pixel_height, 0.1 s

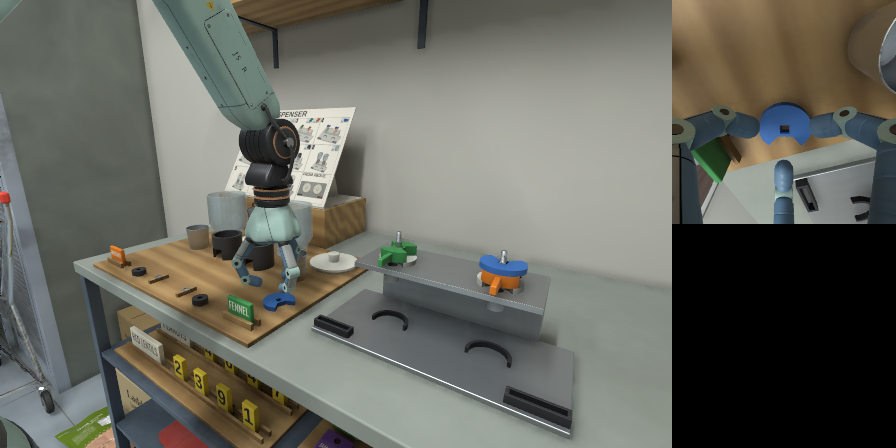R -107 269 561, 0 100 -1, 100 0 9, 47, tips 0 -31 132, 28 16 132, -27 16 132. Base. Camera 311, 0 26 96, 100 0 0

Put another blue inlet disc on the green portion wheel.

R274286039501500500501t500501500i500500500m500500500 B500500500
